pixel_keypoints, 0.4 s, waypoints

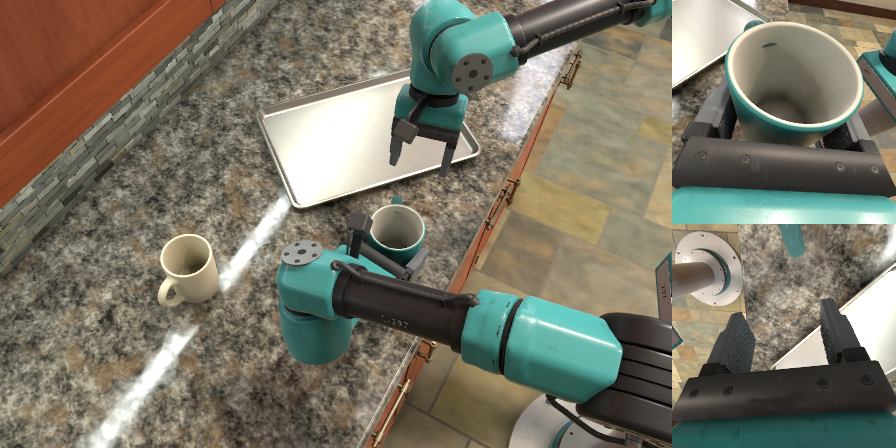R 127 -98 911, -9 78 62, -95 -24 17, 65. L 84 32 888, 58 -49 65, 80 50 -33, 78. Camera 914, 0 -56 -83

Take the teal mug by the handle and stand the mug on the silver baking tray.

R595298501609415504556401499 L510580519588550510544497511
